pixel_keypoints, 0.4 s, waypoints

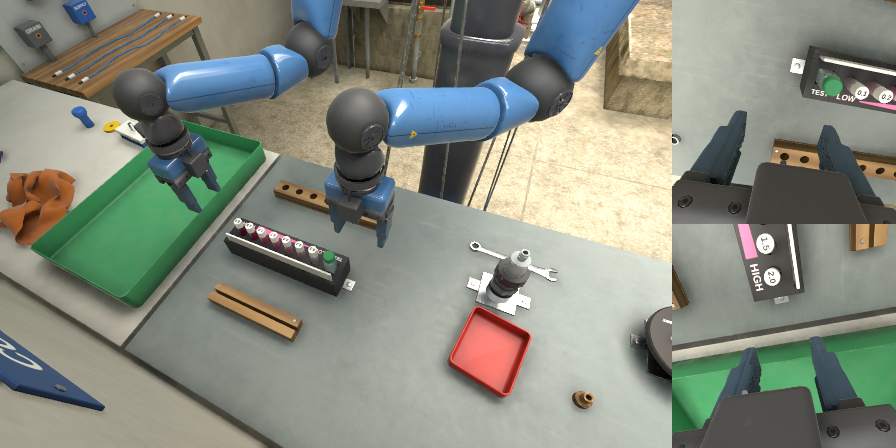R -270 -58 674, 9 60 79, -44 74 -51, 50. L 43 11 577, 8 60 79, -90 -30 32, 70. Base. Camera 624, -9 -60 -79

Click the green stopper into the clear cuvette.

R339387500 L571412490541478492590501491 B500500500
